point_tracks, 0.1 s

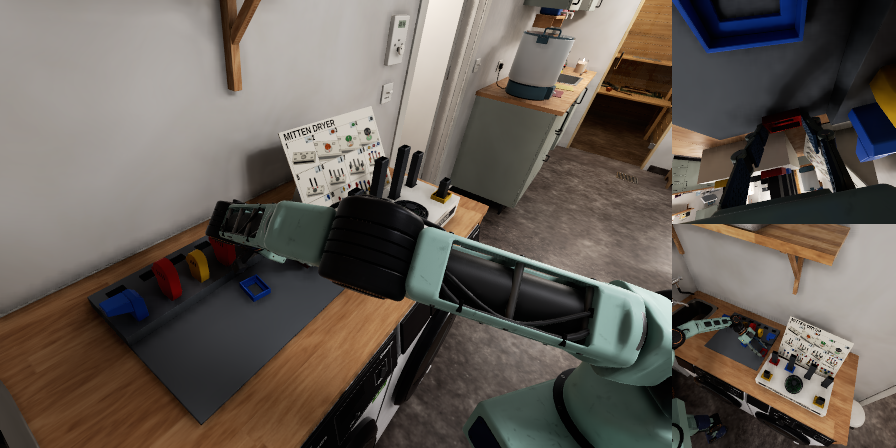R -90 76 864, 37 27 89, -79 -41 46, 59. Base. Camera 604, 9 -81 -58
0: (274.8, 242.3, 0.757)
1: (311.5, 259.9, 0.846)
2: (288.4, 246.1, 0.882)
base: (0.000, 0.000, 0.000)

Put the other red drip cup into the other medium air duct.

0: (274.8, 239.8, 0.753)
1: (311.1, 257.5, 0.843)
2: (288.9, 244.3, 0.877)
